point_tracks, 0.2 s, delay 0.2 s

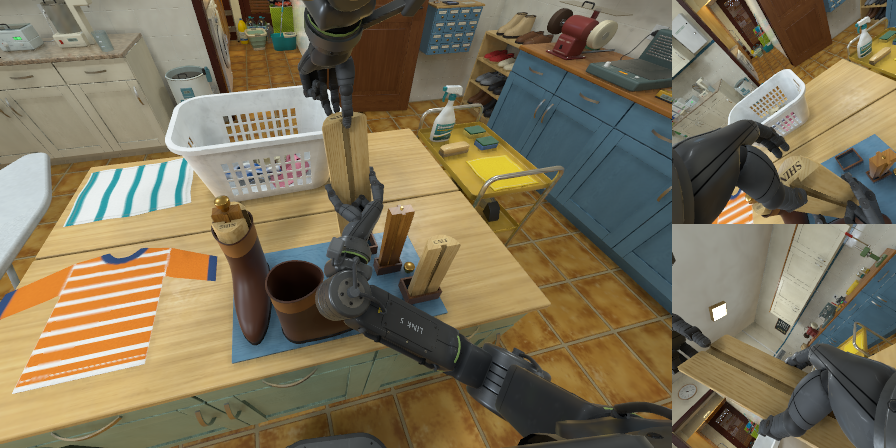R 23 -75 488, -43 -81 41, 90 -36 23, 65, tips 12 3 104, 20 85 106, 5 77 105, -8 36 47, -18 35 43. L 5 -172 421, 12 73 68, 35 61 -71, 49, tips 13 -9 105, 20 -71 106, 5 -70 105, -9 -34 55, -18 -33 50. Base. Head -6 48. Camera 716, 0 -67 -75
0: (380.5, 236.6, 0.439)
1: (326.0, 189.4, 0.478)
2: (368.4, 173.9, 0.498)
3: (0.012, 0.003, 0.104)
4: (0.020, 0.085, 0.106)
5: (0.005, 0.077, 0.105)
6: (-0.008, 0.036, 0.047)
7: (-0.018, 0.035, 0.043)
10: (327.3, 15.9, 0.340)
11: (346.4, 119.4, 0.396)
12: (330.4, 105.4, 0.445)
13: (0.013, -0.009, 0.105)
14: (0.020, -0.071, 0.106)
15: (0.005, -0.070, 0.105)
16: (-0.009, -0.034, 0.055)
17: (-0.018, -0.033, 0.050)
base: (0.000, 0.000, 0.000)
head: (-0.099, 0.837)

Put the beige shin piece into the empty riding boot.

0: (380.6, 236.6, 0.438)
1: (329.8, 187.9, 0.479)
2: (364.9, 175.0, 0.495)
3: (0.015, 0.030, 0.101)
4: (0.019, 0.075, 0.108)
5: (0.005, 0.063, 0.104)
6: (-0.008, 0.035, 0.047)
10: (329.1, 30.5, 0.349)
11: (345.9, 128.0, 0.410)
12: (333.1, 116.0, 0.450)
13: (0.013, -0.015, 0.105)
14: (0.020, -0.063, 0.106)
15: (0.005, -0.062, 0.105)
head: (-0.098, 0.837)
